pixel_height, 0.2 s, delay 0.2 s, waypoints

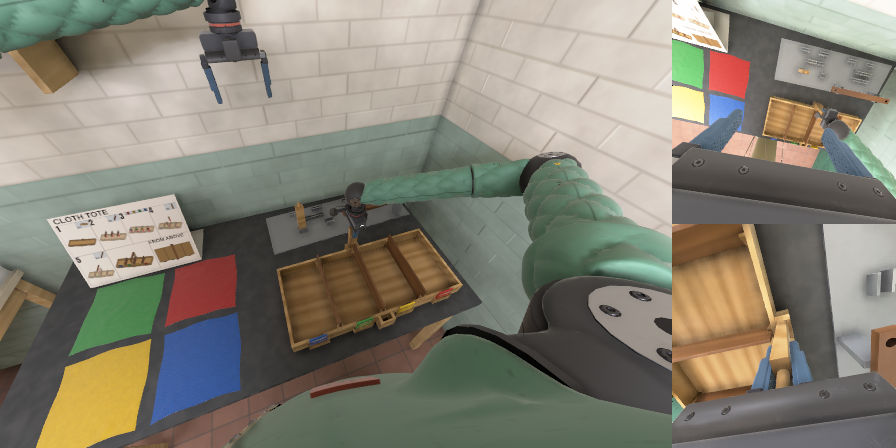R 74 721 587, 0 100 -1, -33 1 95, 17. L -229 205 614, 0 100 0, 94 0 34, 110. Base. Head -20 48. Camera 864, 0 75 66, 100 0 0

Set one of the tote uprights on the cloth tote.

R353233135500500500483 L244093658500500500500 B500500500
